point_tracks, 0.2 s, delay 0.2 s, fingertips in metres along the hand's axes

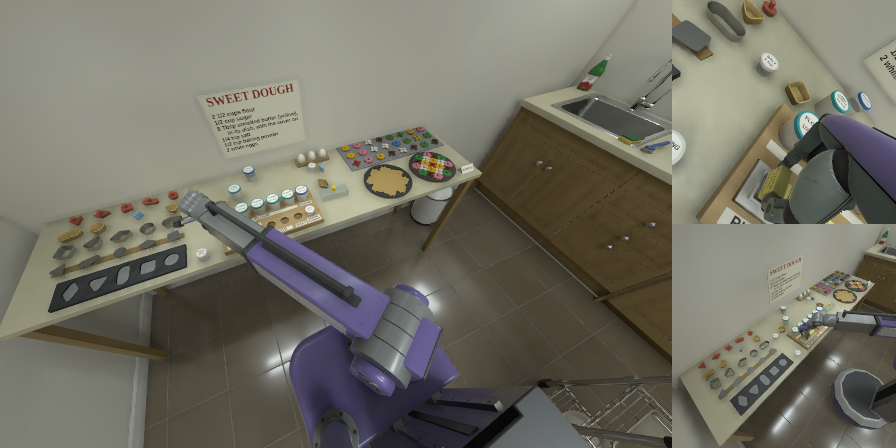R -444 20 887, 18 70 69, -38 -60 71, 10, tips 15 24 122, 15 66 123, 7 33 72, -8 29 67, -17 31 58. Base. Camera 811, 0 -60 -80
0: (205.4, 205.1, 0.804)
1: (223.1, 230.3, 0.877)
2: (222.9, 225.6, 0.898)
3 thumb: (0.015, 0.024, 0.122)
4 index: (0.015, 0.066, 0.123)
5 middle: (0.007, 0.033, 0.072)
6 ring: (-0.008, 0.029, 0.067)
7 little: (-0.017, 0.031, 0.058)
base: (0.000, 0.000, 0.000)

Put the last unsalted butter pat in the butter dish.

0: (206.4, 206.1, 0.809)
1: (223.8, 230.4, 0.885)
2: (223.7, 227.3, 0.899)
3 thumb: (0.016, 0.032, 0.121)
4 index: (0.016, 0.058, 0.122)
5 middle: (0.007, 0.032, 0.072)
6 ring: (-0.008, 0.029, 0.065)
7 little: (-0.016, 0.031, 0.059)
